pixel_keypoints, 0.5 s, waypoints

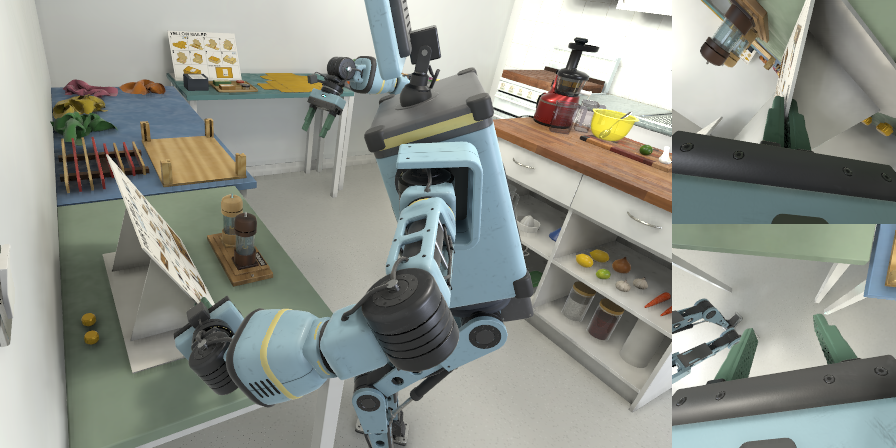R -69 -297 1410, -41 91 9, -75 -39 54, 66. L -256 158 858, -39 -25 89, -80 57 -19, 3. Base. Camera 678, 11 -87 -49

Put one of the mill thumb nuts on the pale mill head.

R493306500 L390650529367622521388599528 B500500500
